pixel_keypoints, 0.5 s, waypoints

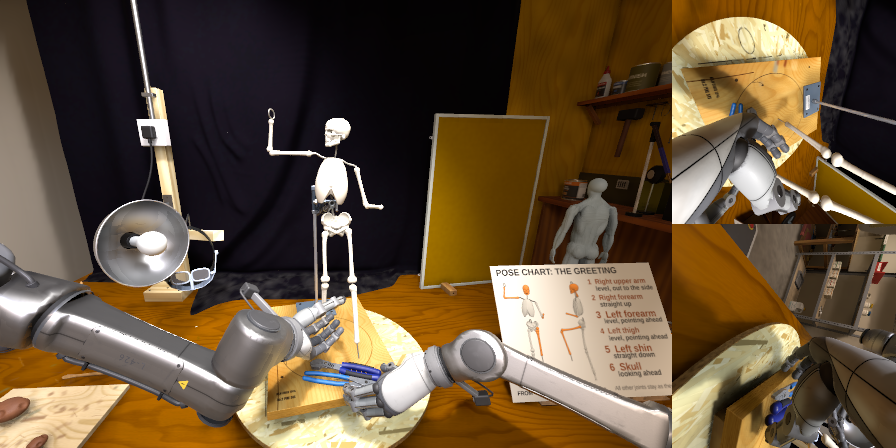R 73 333 561, -44 32 84, -76 36 -54, 79, tips 11 3 133, 24 98 135, -1 98 135, -14 97 132. L -3 184 571, 71 -27 64, 21 -79 -57, 56, tips 13 -15 134, 25 -87 136, 6 -87 135, -12 -88 132. Base. Head 0 15. Camera 542, 0 -97 -26

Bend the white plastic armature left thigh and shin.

R570766514551722514517777514t500500500i500500500m522504502r501502500 L449665527504611510493638517t500500500i500500500m500500500r500500500 B500500500
